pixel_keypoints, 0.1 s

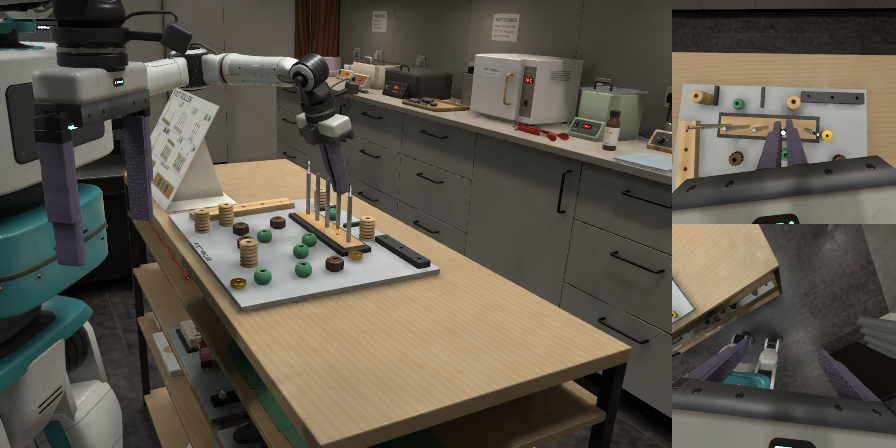R -237 5 643, -3 95 32, -18 31 -93, 128. L 10 -82 1333, 24 83 50, 61 27 -74, 9. Base. Camera 493, 3 -95 -32

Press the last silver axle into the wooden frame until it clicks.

R263334500 L490375503507451505501447500 B500500500
